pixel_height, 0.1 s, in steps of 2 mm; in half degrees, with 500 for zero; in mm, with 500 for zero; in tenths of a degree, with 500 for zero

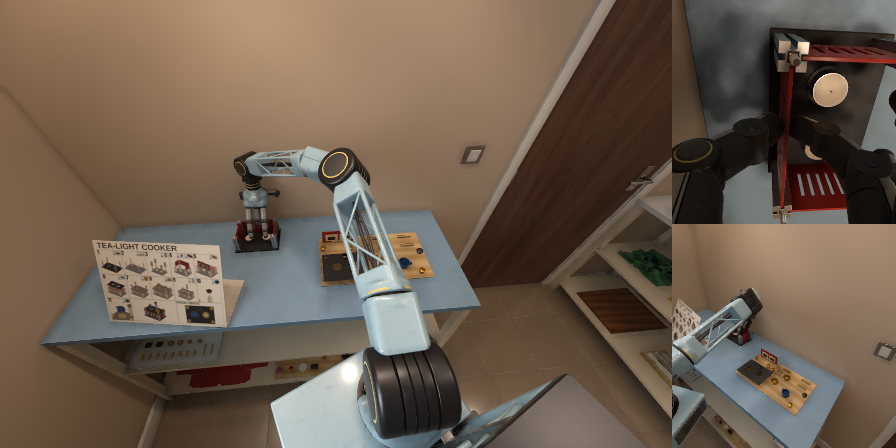R -339 797 833, -1 100 -9, 8 -9 -99, 1, tips 0 -12 175, 30 95 177, 0 12 178, -30 95 176. Base. Camera 1758, 0 70 71, 100 0 0

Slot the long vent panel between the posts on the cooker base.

R259216491500500500506t500495500i500502499m500504500r500502499 B500500500
